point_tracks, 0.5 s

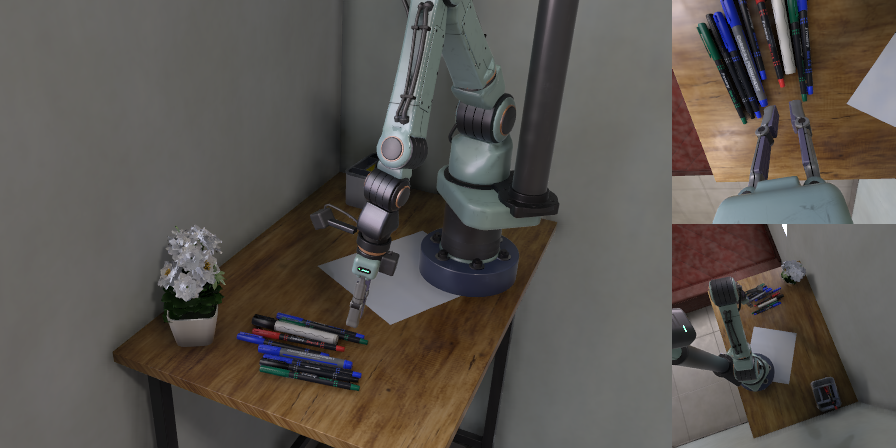R 29 124 1015, -18 84 51, 28 -45 85, 14. Camera 661, 2 -88 -47
0: (372.9, 240.2, 0.954)
1: (352.4, 316.9, 1.000)
2: (358.5, 303.7, 1.029)

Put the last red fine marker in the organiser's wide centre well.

0: (372.2, 255.3, 0.964)
1: (351.9, 330.7, 1.010)
2: (358.0, 317.3, 1.039)
